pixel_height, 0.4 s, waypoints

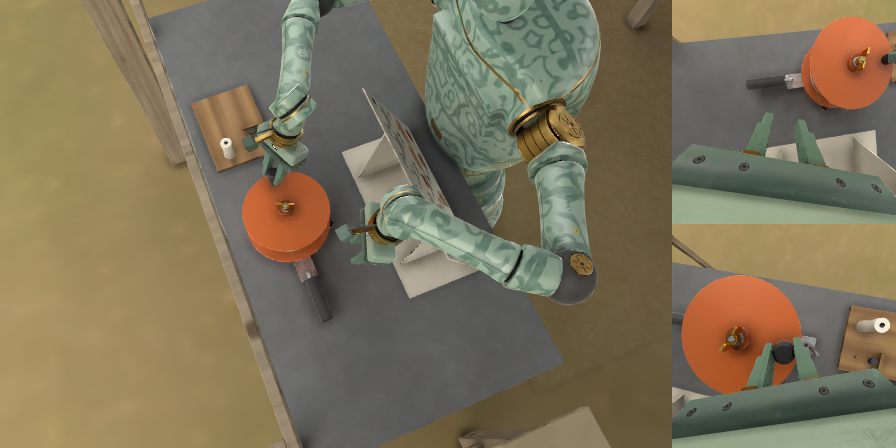R -120 1121 550, -26 93 -26, -72 0 70, 26. L 64 1054 350, -34 94 -1, -4 0 100, 32. Base. Camera 1276, 2 93 36, 100 -2 0

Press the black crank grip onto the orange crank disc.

R272174160501500498474 L355250222500500500500 B500500500
